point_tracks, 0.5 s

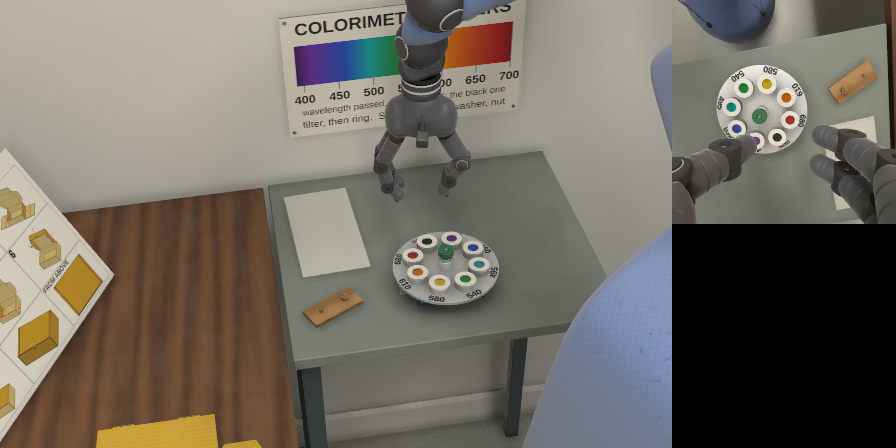R 137 -65 1623, 5 76 64, -99 -3 11, 50, tips 0 -37 177, 15 35 179, -15 36 178. Camera 1226, -5 -77 -64
0: (420.0, 121.9, 1.546)
1: (441.2, 183.7, 1.619)
2: (398.1, 182.7, 1.627)
3: (0.000, -0.037, 0.177)
4: (0.015, 0.035, 0.179)
5: (-0.015, 0.036, 0.178)

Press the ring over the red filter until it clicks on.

0: (419.8, 119.9, 1.543)
1: (441.2, 181.9, 1.616)
2: (398.0, 181.0, 1.624)
4: (0.015, 0.035, 0.178)
5: (-0.015, 0.035, 0.179)
